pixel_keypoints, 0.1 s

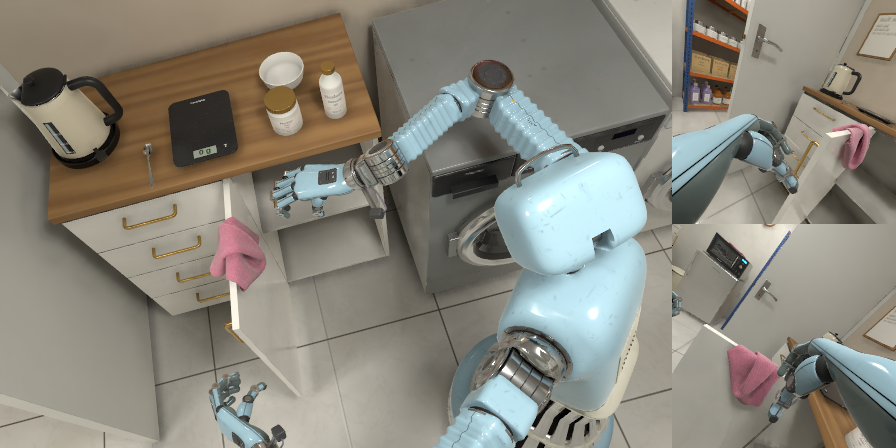R -72 -28 1190, -5 46 89, -100 -5 -3, 57, tips 17 53 128, 25 126 127, 7 126 127, -11 127 122, -27 130 106. L -191 348 1160, 35 -48 80, 94 17 -31, 45, tips 16 -59 127, 25 -120 127, 6 -120 127, -11 -121 122, -28 -123 106. Camera 1954, -13 -48 -87

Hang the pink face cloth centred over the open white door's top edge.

done
